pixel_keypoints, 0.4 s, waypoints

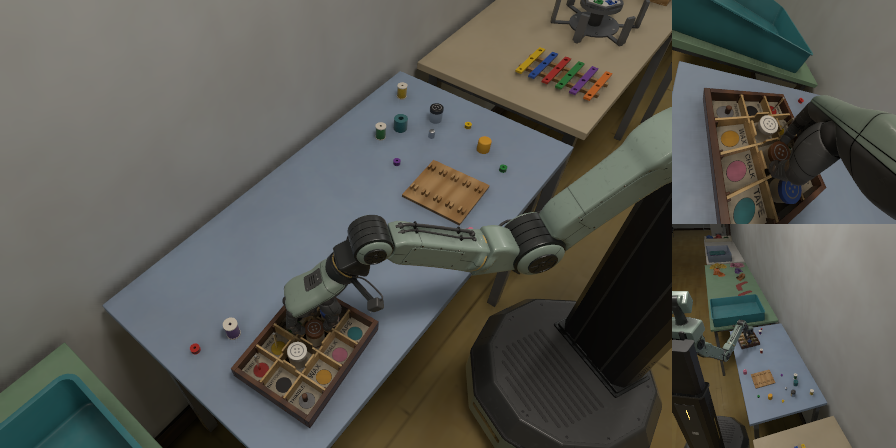R -47 208 1075, 5 64 77, -98 16 -7, 20, tips 20 28 149, 20 80 150, 8 54 75, -13 52 68. Base. Camera 1025, -4 -64 -77

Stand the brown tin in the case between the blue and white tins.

R472607504483651503470654504t501510498i501490498m500500500r500500500 B500500500
